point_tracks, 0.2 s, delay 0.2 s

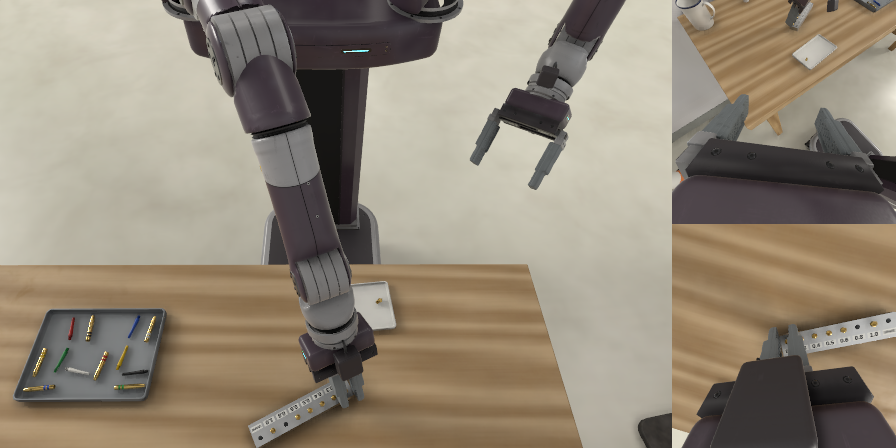R 19 251 673, 17 85 50, -91 34 -26, 15. L 280 -92 745, -44 89 15, -73 -45 52, 94. Camera 720, 1 -59 -81
0: (334.0, 332.7, 0.613)
1: (358.3, 386.1, 0.677)
2: (337.6, 396.1, 0.668)
10: (541.0, 100.5, 0.728)
11: (473.7, 155.0, 0.775)
12: (537.3, 181.3, 0.715)

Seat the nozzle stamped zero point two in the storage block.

0: (333.8, 331.4, 0.609)
1: (360.2, 384.3, 0.674)
2: (335.5, 396.2, 0.664)
10: (540.9, 100.5, 0.728)
11: (473.7, 155.0, 0.775)
12: (537.3, 181.3, 0.715)
